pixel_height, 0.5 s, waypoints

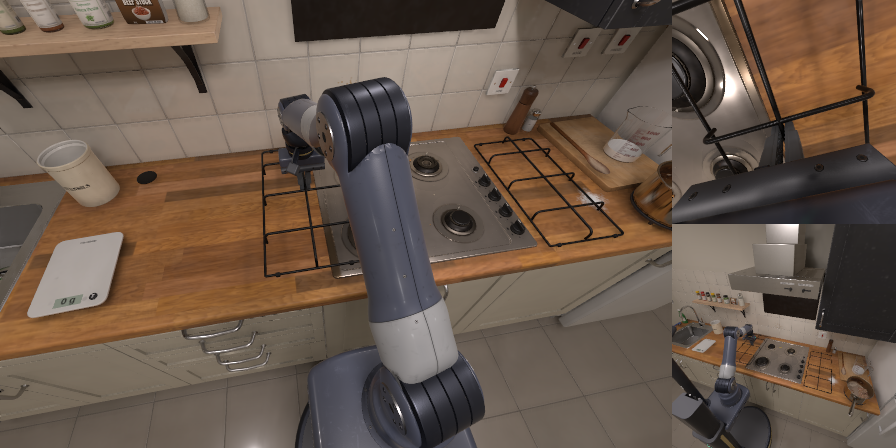R -86 576 584, 0 100 1, -99 0 -17, 6. Base. Head -10 52. Camera 675, 0 79 62, 100 0 0

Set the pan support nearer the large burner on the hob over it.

R366172097500501499494 B500500500
